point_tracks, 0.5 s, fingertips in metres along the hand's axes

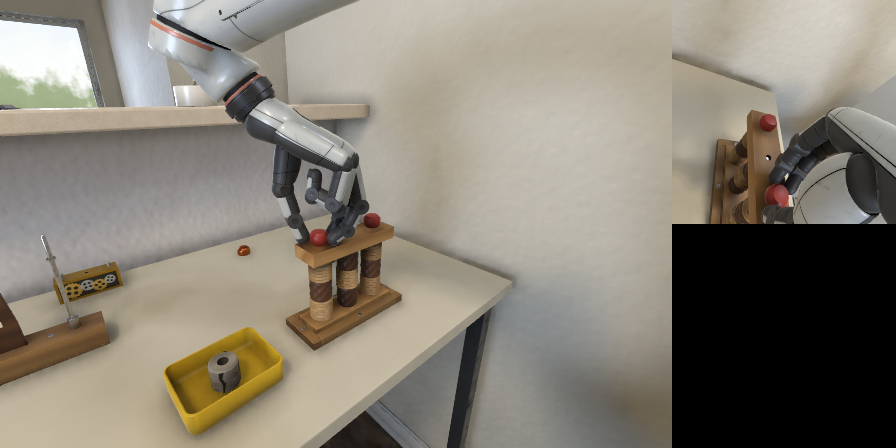R -27 10 487, 1 94 35, 99 -6 15, 24, tips 22 43 177, 34 89 178, 9 88 178, -14 61 79, -31 60 72. Base. Camera 360, -1 -93 -36
0: (315.1, 149.8, 0.445)
1: (302.8, 230.6, 0.484)
2: (331.8, 228.7, 0.491)
3 thumb: (0.022, 0.043, 0.177)
4 index: (0.034, 0.089, 0.178)
5 middle: (0.009, 0.088, 0.178)
6 ring: (-0.014, 0.061, 0.079)
7 little: (-0.031, 0.060, 0.072)
base: (0.000, 0.000, 0.000)

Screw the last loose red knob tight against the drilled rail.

0: (316.1, 148.0, 0.444)
1: (310.3, 234.4, 0.464)
2: (325.3, 222.2, 0.510)
3 thumb: (0.021, 0.039, 0.176)
4 index: (0.034, 0.093, 0.178)
5 middle: (0.009, 0.094, 0.178)
6 ring: (-0.014, 0.058, 0.089)
7 little: (-0.030, 0.056, 0.081)
